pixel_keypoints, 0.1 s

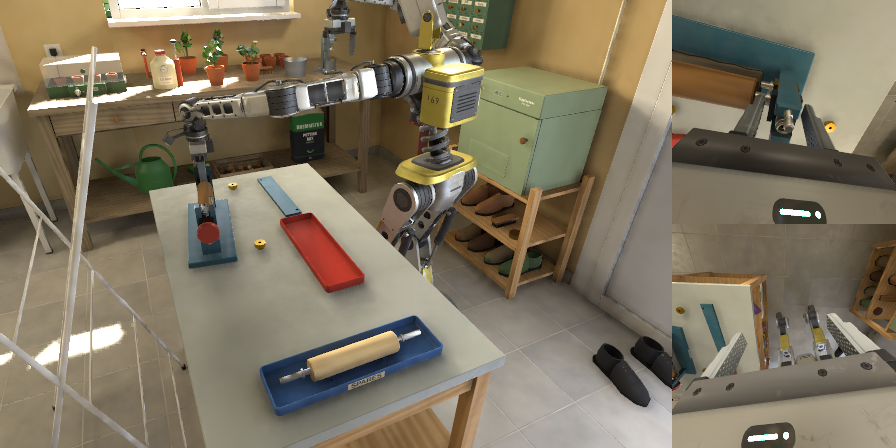R 14 -641 1682, 0 86 51, 77 -33 55, 110. L -419 -154 1411, 0 86 51, -27 -49 83, 51. Base. Camera 720, 0 -86 -51

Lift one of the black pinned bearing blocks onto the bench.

R503193500 L361372500367423488368429512
